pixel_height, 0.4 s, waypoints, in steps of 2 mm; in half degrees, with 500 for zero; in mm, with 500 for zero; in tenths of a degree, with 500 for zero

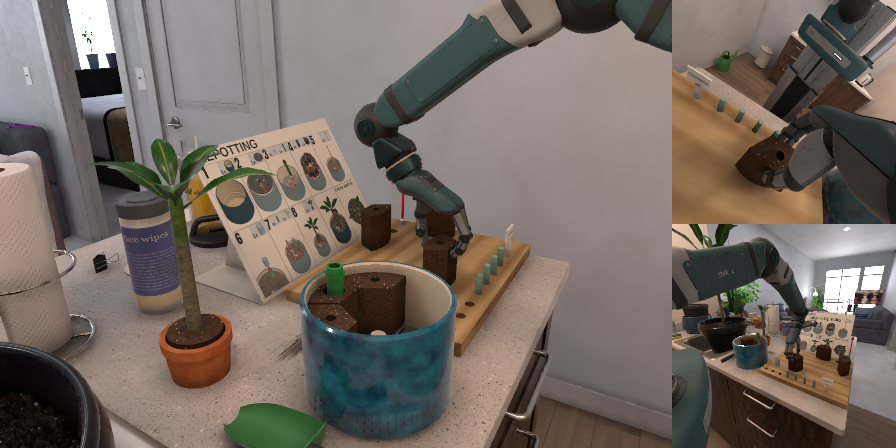R 175 345 786, 7 99 9, 76 0 -65, 45, tips 15 15 124, 23 74 126, 6 76 125. Base. Camera 1358, -1 36 93, 100 3 0

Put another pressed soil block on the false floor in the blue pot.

R435232521521520499483t501513498i500494499m500494499 B500500500
